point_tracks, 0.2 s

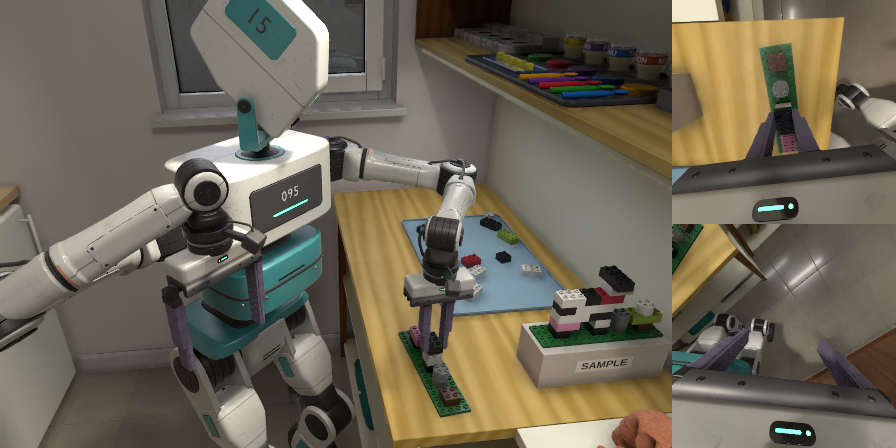R -175 178 793, 2 89 45, -64 36 -68, 128. L 204 248 1052, 2 89 46, -98 11 -18, 30. Base. Camera 775, -2 -89 -45
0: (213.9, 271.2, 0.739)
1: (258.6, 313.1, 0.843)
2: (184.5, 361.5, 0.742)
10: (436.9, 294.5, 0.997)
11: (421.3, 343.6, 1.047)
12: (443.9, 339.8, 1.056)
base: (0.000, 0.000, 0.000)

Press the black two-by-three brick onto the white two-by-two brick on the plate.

0: (213.9, 271.2, 0.739)
1: (258.6, 313.1, 0.843)
2: (184.4, 361.4, 0.742)
10: (436.8, 296.0, 0.999)
11: (423.5, 344.5, 1.050)
12: (441.5, 341.6, 1.057)
